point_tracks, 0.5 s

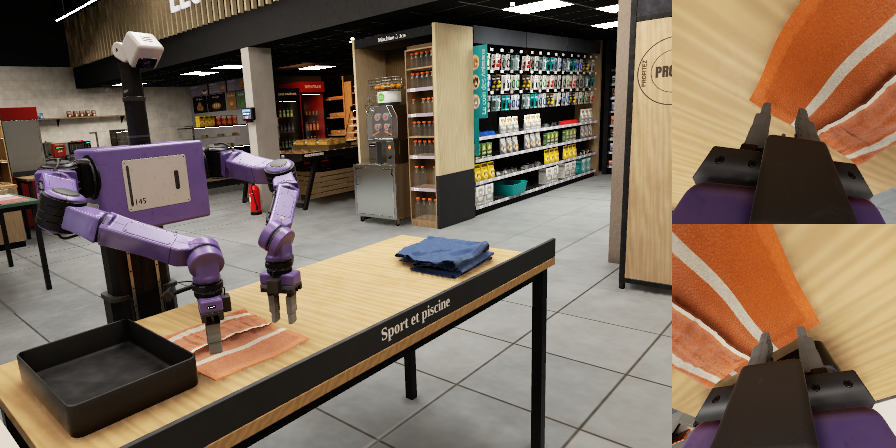R -282 279 1211, 6 98 20, 33 17 -93, 37. L -134 240 1345, 7 98 20, -93 -1 37, 36. Base. Camera 1361, -7 -98 -20
0: (207.8, 294.2, 1.186)
1: (212.3, 338.5, 1.237)
2: (215.1, 348.1, 1.184)
10: (278.9, 271.6, 1.321)
11: (273.4, 315.4, 1.355)
12: (292.9, 317.1, 1.334)
base: (0.000, 0.000, 0.000)

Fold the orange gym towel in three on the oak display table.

0: (211.1, 306.2, 1.175)
1: (211.8, 351.6, 1.222)
2: (222.4, 359.6, 1.177)
10: (286.1, 280.7, 1.319)
11: (282.5, 323.1, 1.361)
12: (298.2, 327.4, 1.325)
